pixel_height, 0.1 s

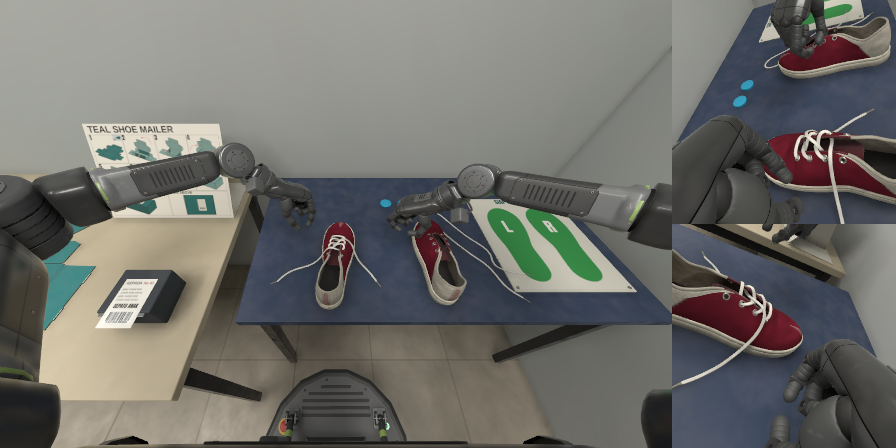R 185 479 382, -4 100 -9, -88 1 47, 5, tips 18 32 107, 18 62 108, 7 44 74, -10 40 66, -21 39 60. L -87 445 385, 13 96 -24, -88 0 -47, 5, tips 15 -32 124, 15 -62 125, 6 -44 74, -10 -40 66, -21 -40 60. Base. Head 0 46. Camera 602, 0 76 66, 100 0 0

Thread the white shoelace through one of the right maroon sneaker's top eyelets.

R402233122499498500499t500501500i500500500m500500500l500500500 L302223157500500500499t500500500i500500500m500500500r500500500l499500499 B500500500
